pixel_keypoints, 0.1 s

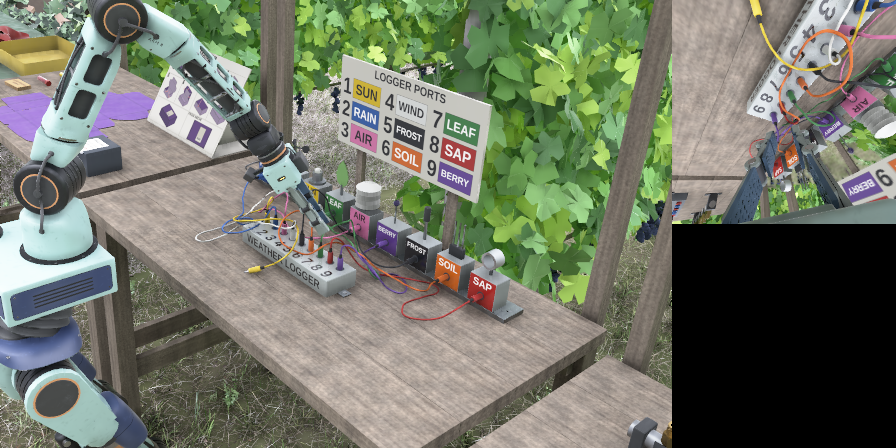R -36 -7 1694, 51 74 44, 1 -52 85, 28. Base. Camera 922, 5 -89 -45

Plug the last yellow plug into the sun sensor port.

R441425503462499504464483504 B500500500
